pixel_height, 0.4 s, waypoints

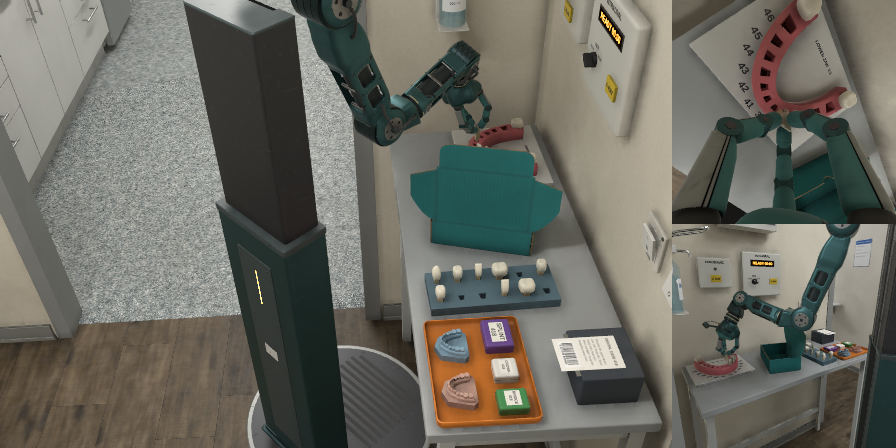R 285 1018 1604, 36 93 3, 45 -15 -88, 8, tips 0 -12 151, 11 6 152, -10 6 152. Base. Camera 1135, -5 63 77, 100 7 0

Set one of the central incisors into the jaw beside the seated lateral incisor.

R474132094501500500492t501512494i480488487m520492488 B500500500
